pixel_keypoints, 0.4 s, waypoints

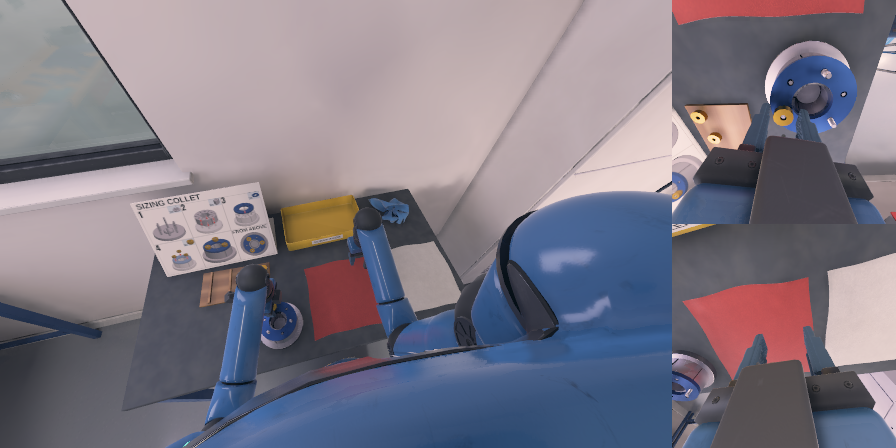R 86 121 848, -1 58 81, 97 -19 14, 54. L -207 267 782, -1 58 81, -2 81 -58, 39. Base. Camera 876, 0 -58 -81

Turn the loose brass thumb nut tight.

R527523500 L427601500442631507430612492 B500500500
